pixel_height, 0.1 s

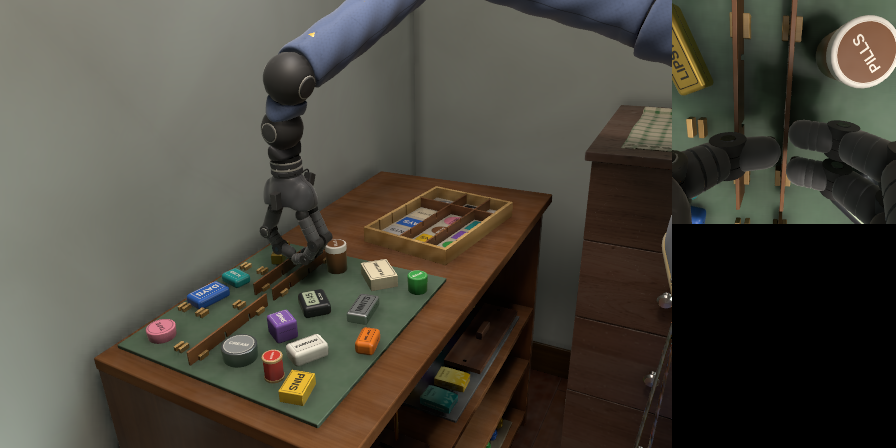R -113 538 1068, 1 100 0, 84 0 -53, 5, tips 0 -14 159, 15 13 160, -15 13 161. Camera 597, -3 40 91, 100 7 0

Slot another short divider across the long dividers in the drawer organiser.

R296259054500500500499t500500500i500501500m500500500
